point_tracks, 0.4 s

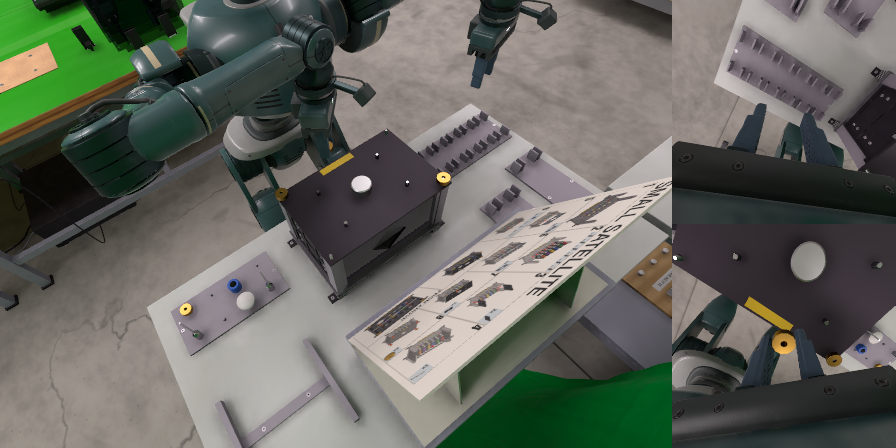R -20 -152 704, 10 53 84, -12 84 -52, 26. L 314 -320 782, 11 52 84, -61 71 -36, 42. Base. Camera 763, -11 -53 -84
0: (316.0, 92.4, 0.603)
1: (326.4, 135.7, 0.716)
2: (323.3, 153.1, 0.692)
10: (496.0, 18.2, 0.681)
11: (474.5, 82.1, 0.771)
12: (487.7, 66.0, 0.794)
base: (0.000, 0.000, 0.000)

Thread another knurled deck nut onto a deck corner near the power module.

0: (362.5, 54.4, 0.612)
1: (363.3, 107.8, 0.718)
2: (367.6, 113.9, 0.708)
10: (496.0, 18.1, 0.681)
11: (474.5, 82.1, 0.771)
12: (487.7, 66.0, 0.794)
